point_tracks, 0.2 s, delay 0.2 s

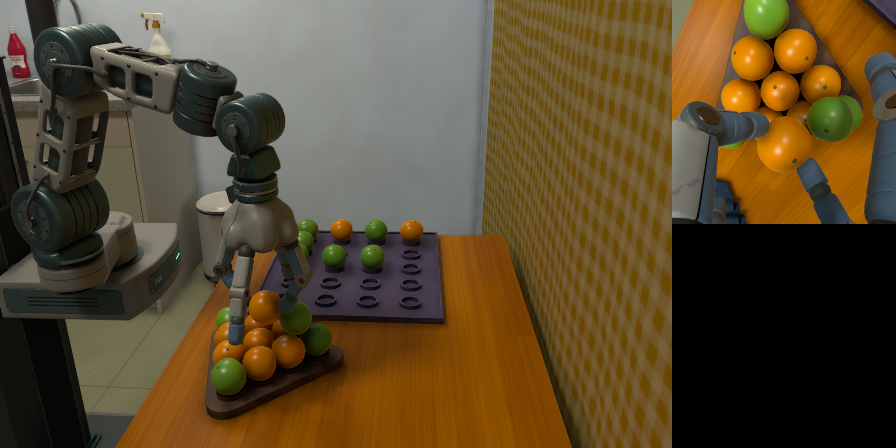R -104 110 930, 3 93 38, 96 9 -28, 42, tips 0 -31 157, 97 0 156, 0 30 157, -98 0 156. Base. Camera 580, -3 -93 -37
0: (257.9, 222.2, 0.885)
1: (244.3, 296.0, 0.939)
2: (283.8, 301.1, 0.922)
3: (0.000, -0.031, 0.157)
4: (0.097, 0.000, 0.156)
5: (0.000, 0.030, 0.157)
6: (-0.098, 0.000, 0.156)
base: (0.000, 0.000, 0.000)

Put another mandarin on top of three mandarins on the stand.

0: (257.8, 223.8, 0.886)
1: (248.8, 298.1, 0.938)
2: (279.0, 302.0, 0.924)
3: (0.000, -0.026, 0.155)
5: (0.000, 0.022, 0.154)
